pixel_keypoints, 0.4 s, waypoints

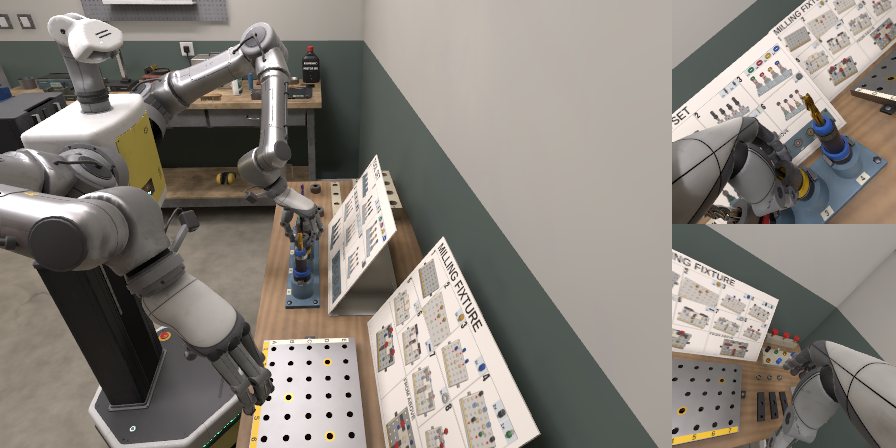R -145 192 511, -1 84 55, 86 28 -42, 104, tips 9 -10 133, 25 112 135, 7 113 135, -11 113 131. L -94 41 1049, -1 83 55, -99 -6 8, 33, tips 15 -26 134, 25 -74 135, 7 -77 135, -11 -70 132. Base. Camera 735, 0 -84 -55

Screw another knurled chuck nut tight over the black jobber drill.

R376616500359683500427744501 L463463502460516511470525492t502479494i499513496m500508497r500500500 B500500500
